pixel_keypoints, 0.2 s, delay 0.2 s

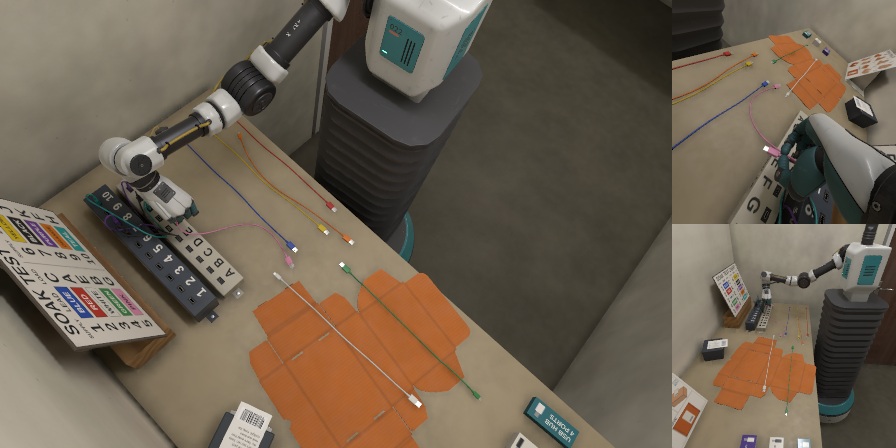R -378 -37 1185, -9 30 95, 82 56 -10, 0, tips 18 38 106, 19 52 108, 6 44 67, -10 42 59, -21 41 53. Base. Camera 2041, 11 -40 -91

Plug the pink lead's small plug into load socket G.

R344463493349484494359493494t500503499i500497498m500500500r500500500l501500500 B505500475
